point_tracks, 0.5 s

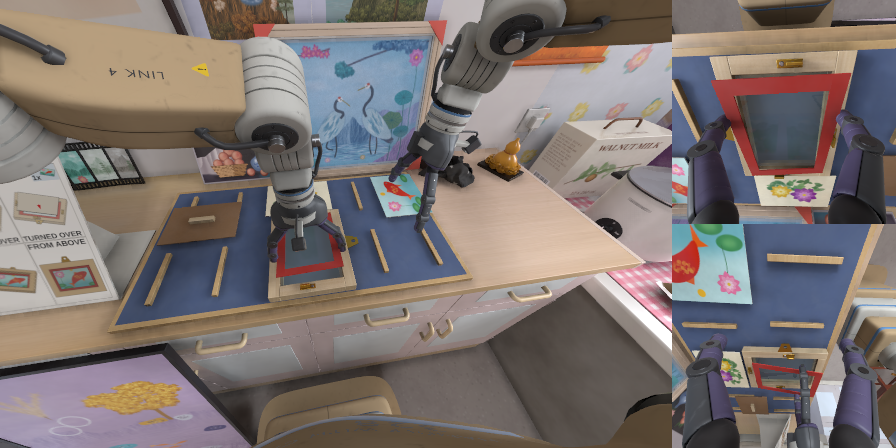R 141 -52 457, -18 69 71, 15 73 -67, 126, tips 0 -76 145, 0 75 146. L -57 56 456, 3 67 75, -99 14 -9, 122, tips 0 69 146, 0 -70 147. Base. Head -10 47. Camera 444, 0 -68 -73
0: (432.7, 142.1, 0.373)
1: (392.6, 176.3, 0.506)
2: (418.3, 223.4, 0.408)
3: (0.000, -0.076, 0.145)
4: (0.000, 0.075, 0.146)
10: (297.8, 208.5, 0.367)
11: (271.6, 255.9, 0.450)
12: (341.3, 245.4, 0.462)
13: (0.000, 0.069, 0.146)
14: (0.000, -0.070, 0.147)
base: (0.000, 0.000, 0.000)
head: (-0.170, 0.820)

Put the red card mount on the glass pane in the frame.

0: (432.6, 142.1, 0.373)
1: (392.5, 176.3, 0.506)
2: (418.2, 223.5, 0.408)
10: (298.2, 214.5, 0.378)
11: (277.4, 258.8, 0.464)
12: (338.1, 249.4, 0.472)
13: (0.000, 0.053, 0.149)
14: (0.000, -0.045, 0.152)
base: (0.000, 0.000, -0.001)
